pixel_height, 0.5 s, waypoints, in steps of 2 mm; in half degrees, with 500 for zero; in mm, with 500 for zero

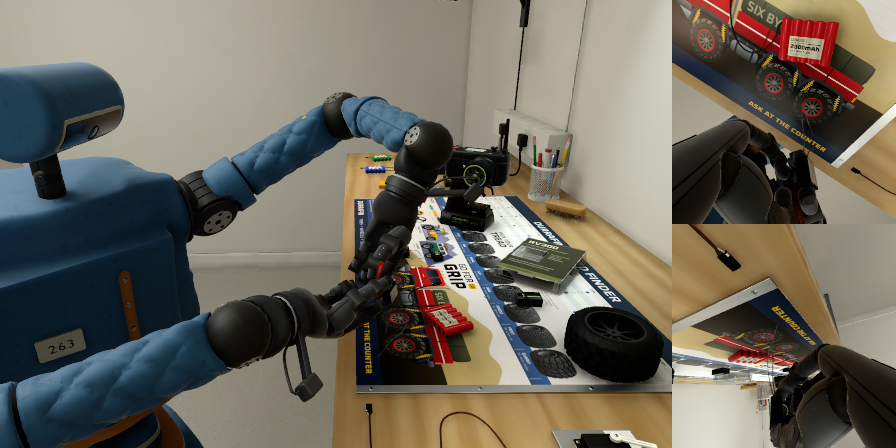R 55 325 558, 88 -29 38, -5 73 68, 10, tips 12 28 123, 25 65 125, 6 45 63, -14 42 57. L 34 319 567, -49 41 -76, 14 -83 -54, 0, tips 18 -34 107, 25 -58 109, 6 -44 74, -13 -40 66. Camera 1333, -1 37 93, 100 3 0

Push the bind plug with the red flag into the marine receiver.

R382291504500500501490t507524492i498476490m500500500r500499501 L367284507500500500506t500504501i501496501m500500501r500500501
